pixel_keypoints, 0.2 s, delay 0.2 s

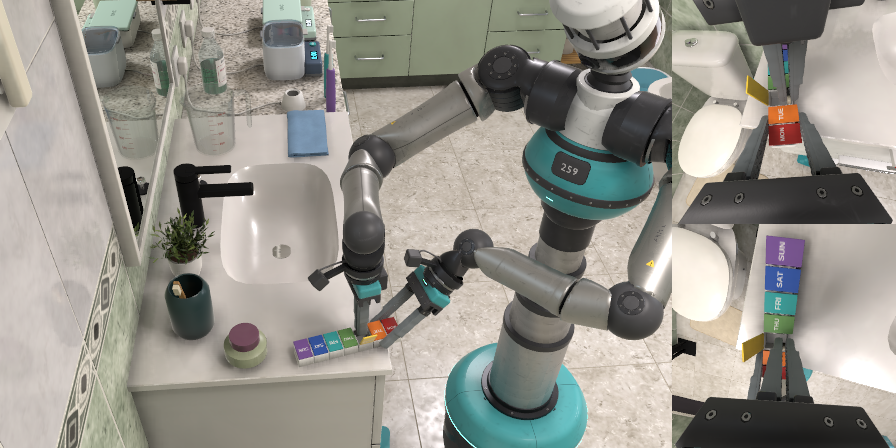R 45 185 1243, 0 75 66, -30 -63 72, 4. L 85 197 1256, -67 68 30, -30 -62 73, 41. Camera 1868, 0 -75 -66

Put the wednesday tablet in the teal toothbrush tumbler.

R525578494526652496522641493 L591598500541647498551677504
